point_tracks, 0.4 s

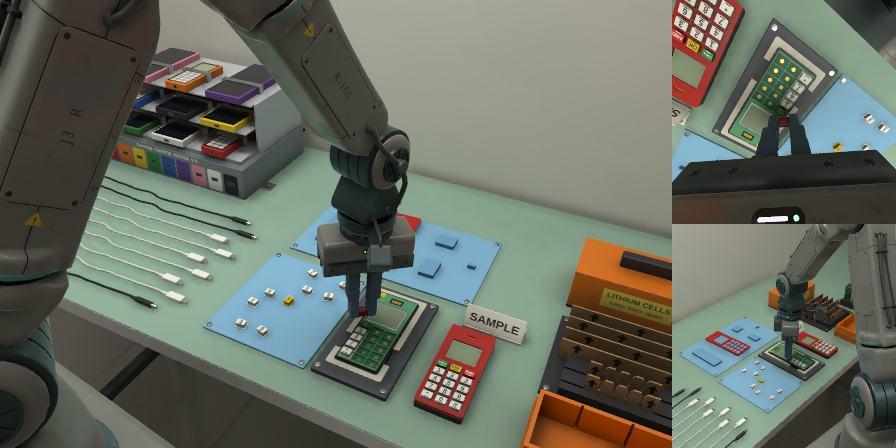R 34 106 790, -1 82 57, -98 10 -18, 12. Base. Camera 588, 0 -82 -57
0: (365.1, 229.0, 0.722)
1: (373.3, 302.8, 0.793)
2: (349.0, 306.0, 0.787)
base: (0.000, 0.000, 0.000)

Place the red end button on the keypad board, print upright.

0: (392.7, 243.0, 0.708)
1: (397.8, 322.2, 0.771)
2: (375.5, 315.0, 0.781)
